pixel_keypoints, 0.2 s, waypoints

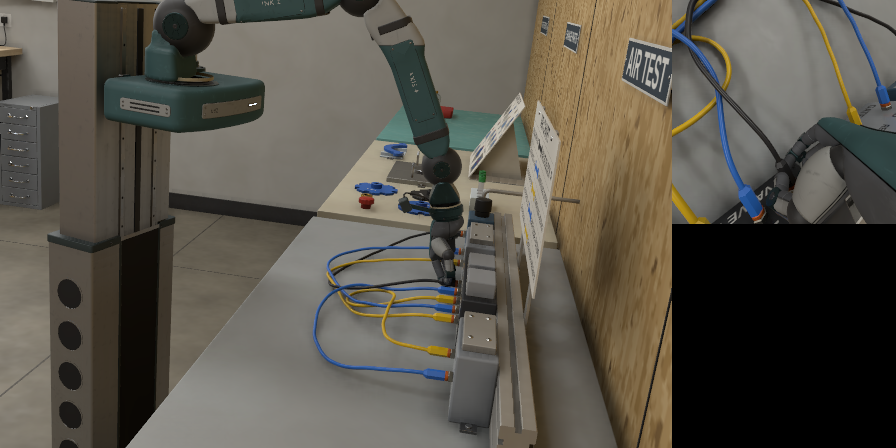R 221 124 1539, 17 91 -38, -1 38 92, 0, tips 19 36 104, 18 59 108, 5 41 64. Base. Camera 582, 9 -96 -28

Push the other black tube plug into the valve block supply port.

R599510500613592498612598502t500496501i500504500m500500500 B500500500
